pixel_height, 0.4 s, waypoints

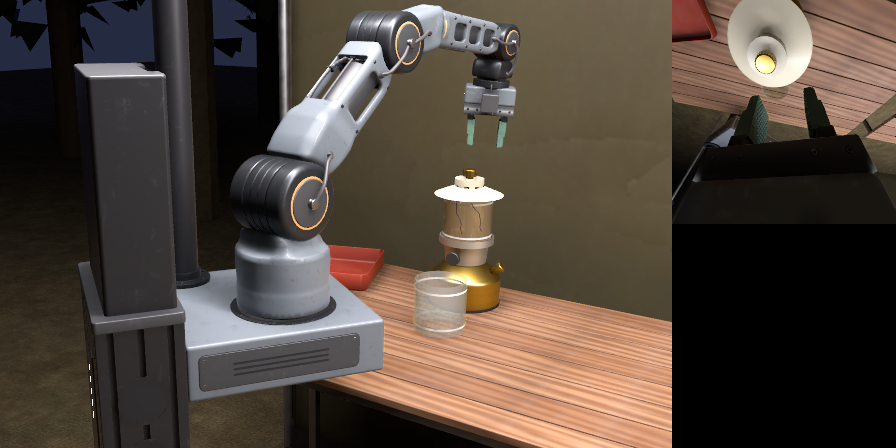R 294 238 1529, -5 100 2, 99 6 -16, 46. Base. Camera 588, 0 26 97, 100 -1 0

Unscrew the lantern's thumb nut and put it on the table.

R467141336497497495500
